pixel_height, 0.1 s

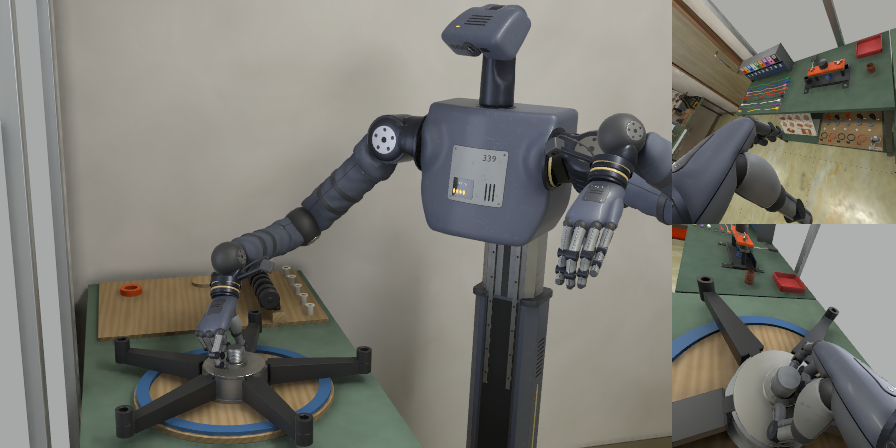R -193 731 1570, 28 95 -12, -42 0 -91, 28, tips 16 19 107, 16 78 108, 6 45 62, -10 43 56, -22 41 51. L 382 412 1251, 0 100 0, 57 0 82, 96, tips 15 12 123, 21 -106 124, 4 -106 125, -13 -107 122, -28 -104 102. Base. Camera 796, 0 27 96, 100 -2 0

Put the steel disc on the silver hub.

R234363064500500500485t500505499i501494499m500500500r500500500l501499501 L577267384t500500500
